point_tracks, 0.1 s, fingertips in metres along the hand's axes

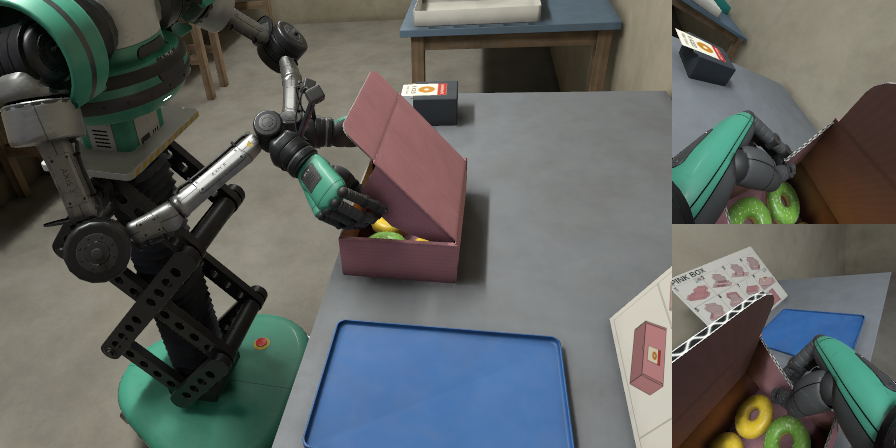R 68 -25 928, 84 42 34, 6 56 -83, 0, tips 15 36 124, 20 52 126, 4 49 124, -12 44 121, -28 49 109. L 128 -174 1134, 84 40 -37, -54 51 -67, 0, tips 15 -38 124, 21 -53 126, 4 -52 124, -12 -48 121, -27 -49 110. Base. Camera 1442, -10 -82 -56
0: (313.8, 174.7, 0.887)
1: (376.3, 204.2, 0.936)
2: (377.7, 210.8, 0.919)
3 thumb: (0.015, 0.036, 0.124)
4 index: (0.020, 0.052, 0.126)
5 middle: (0.004, 0.049, 0.124)
6 ring: (-0.012, 0.044, 0.121)
7 little: (-0.028, 0.049, 0.109)
10: (348.1, 115.8, 1.179)
11: (396.8, 137.5, 1.127)
12: (401.5, 133.4, 1.140)
13 thumb: (0.015, -0.038, 0.124)
14 index: (0.021, -0.053, 0.126)
15 middle: (0.004, -0.052, 0.124)
16 ring: (-0.012, -0.048, 0.121)
17 little: (-0.027, -0.049, 0.110)
base: (0.000, 0.000, 0.000)

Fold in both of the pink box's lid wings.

0: (315.1, 174.9, 0.888)
1: (376.8, 204.5, 0.938)
2: (378.4, 211.1, 0.922)
3 thumb: (0.015, 0.035, 0.124)
4 index: (0.020, 0.053, 0.126)
6 ring: (-0.012, 0.045, 0.121)
10: (348.6, 116.6, 1.178)
11: (396.8, 139.2, 1.126)
12: (401.7, 135.0, 1.139)
13 thumb: (0.019, -0.074, 0.105)
14 index: (0.019, -0.025, 0.112)
15 middle: (0.005, -0.045, 0.120)
16 ring: (-0.011, -0.045, 0.120)
17 little: (-0.027, -0.050, 0.110)
